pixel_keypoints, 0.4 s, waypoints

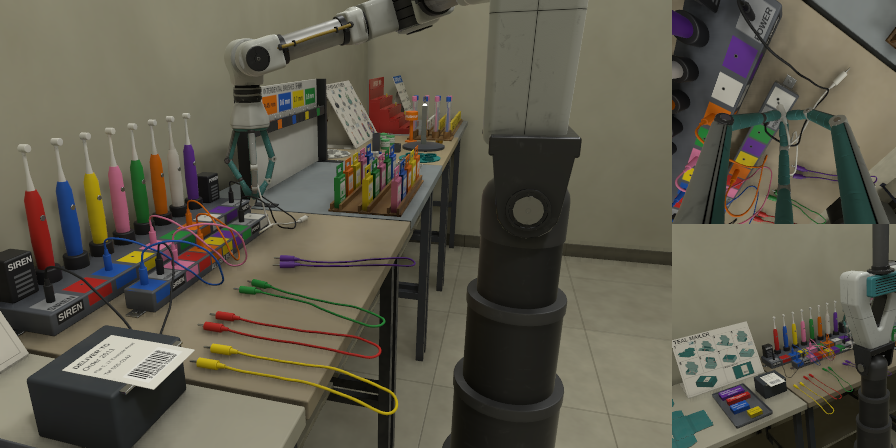R -184 -69 1174, 1 95 31, 95 8 -29, 8, tips 0 -12 198, 9 5 199, -8 5 199. Base. Camera 391, -1 -95 -31

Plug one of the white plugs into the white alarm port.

R414377501414456500423457502t500506499i491495497m509495497 B500500500
